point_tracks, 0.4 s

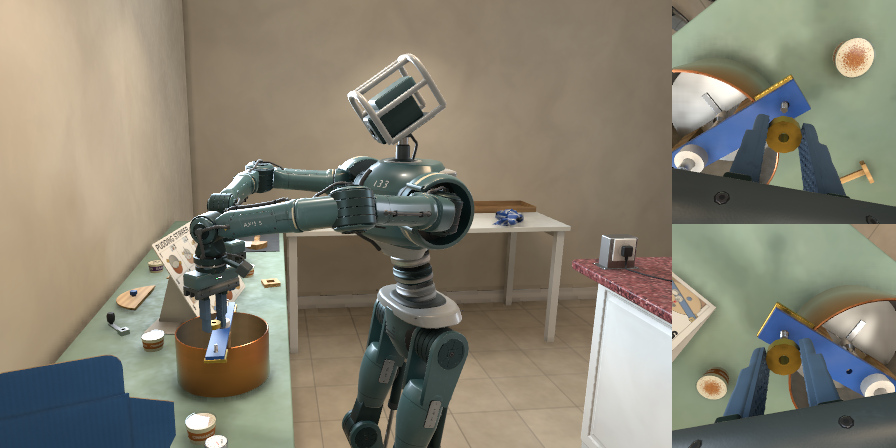R -286 157 1425, 1 98 22, 78 13 -61, 28. L -259 211 1158, 0 98 22, -62 17 -76, 28. Base. Camera 654, 1 -98 -22
0: (223.2, 238.6, 1.399)
1: (219.4, 281.4, 1.440)
2: (231.6, 285.0, 1.410)
10: (210.2, 268.3, 1.132)
11: (204.1, 325.9, 1.140)
12: (221.9, 318.9, 1.176)
base: (0.000, 0.000, 0.000)

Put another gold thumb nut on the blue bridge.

0: (223.8, 242.4, 1.401)
1: (223.1, 286.1, 1.432)
2: (228.1, 287.7, 1.420)
10: (211.0, 273.6, 1.134)
11: (209.8, 328.9, 1.153)
12: (217.6, 325.8, 1.169)
